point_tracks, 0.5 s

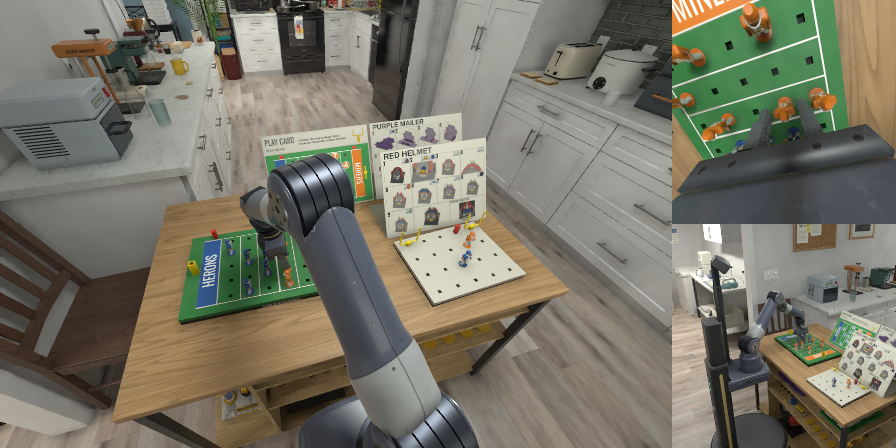R -151 104 828, 17 69 71, 24 67 -71, 39. Base. Head -14 44. Camera 726, 0 -72 -69
0: (271.3, 231.2, 0.744)
1: (283.5, 250.6, 0.849)
2: (285.6, 265.5, 0.808)
base: (0.000, 0.000, 0.000)
head: (-0.252, 0.761)

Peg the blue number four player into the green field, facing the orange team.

0: (296.8, 216.0, 0.707)
1: (307.3, 238.5, 0.811)
2: (310.6, 252.1, 0.774)
